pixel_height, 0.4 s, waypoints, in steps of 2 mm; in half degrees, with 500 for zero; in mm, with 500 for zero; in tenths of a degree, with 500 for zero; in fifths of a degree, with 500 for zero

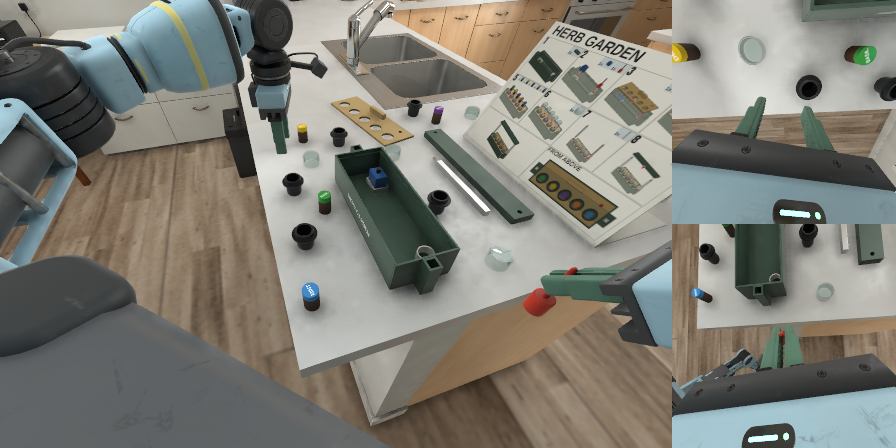R 242 269 165, -27 81 53, 90 1 44, 5. L -112 320 540, 1 100 1, 2 1 -100, 50. Base. Head 26 47. Camera 1342, 0 73 68, 100 0 0

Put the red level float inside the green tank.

R559281536500500500495 L281139511500500500500 B502562451 E499499
